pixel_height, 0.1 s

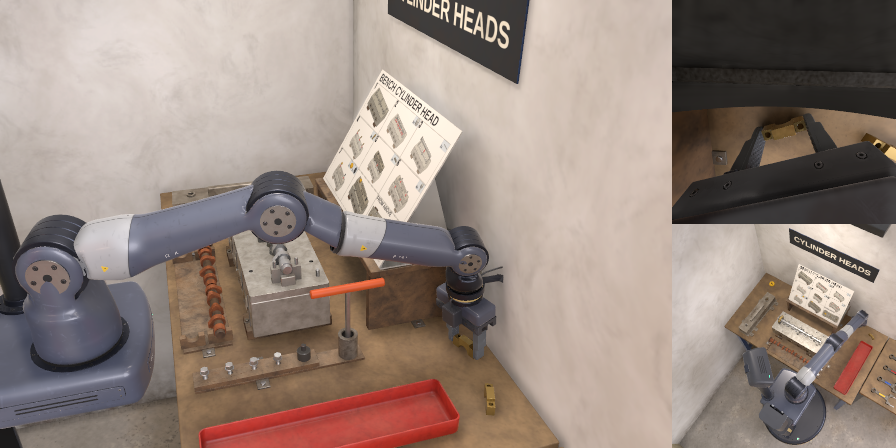R 241 800 939, 11 99 8, 56 0 -83, 56. Base. Camera 793, -1 49 87, 100 1 0

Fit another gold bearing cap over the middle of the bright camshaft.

R465340000500500500489 B500500500
